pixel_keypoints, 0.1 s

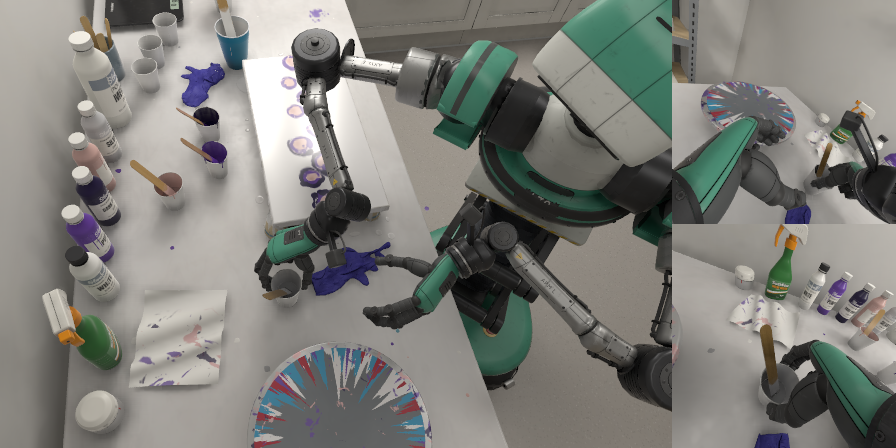R -97 115 908, -7 73 68, -100 -5 -5, 49, tips 16 14 124, 24 79 125, 6 77 125, -10 42 58, -22 41 53. L 71 108 812, -89 3 45, 22 -84 50, 83, tips 15 2 124, 21 -96 125, 5 -96 125, -7 -97 122, -27 -94 107. Camera 901, 7 -52 -85

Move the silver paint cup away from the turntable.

R449522500463588500436585501t501507499i500496500m500496500r500500500l500500500 L608595500545555499534631502t500500501i500500500m499500500r500500499l499497498
